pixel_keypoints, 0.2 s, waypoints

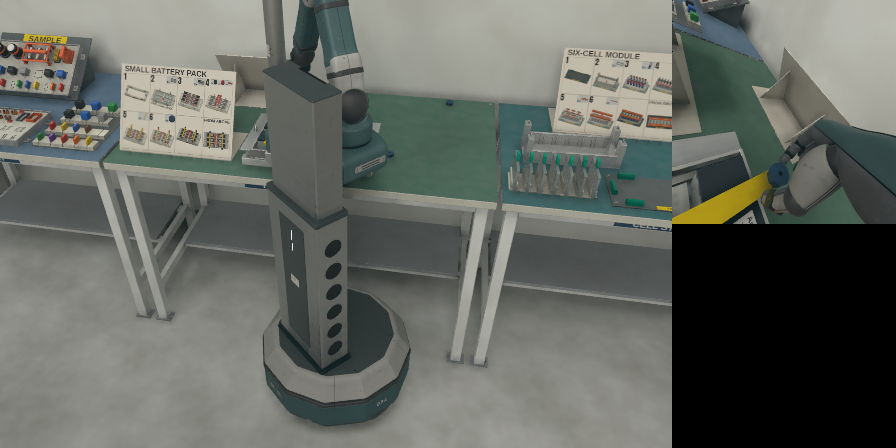R -169 -449 2113, -4 79 61, -34 -58 74, 25, tips 15 19 124, 15 74 125, 7 43 72. Base. Camera 1947, -1 -78 -63

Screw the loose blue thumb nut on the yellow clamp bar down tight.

R452264499454316500452310496t500500500i500500500m500500501 B500500500
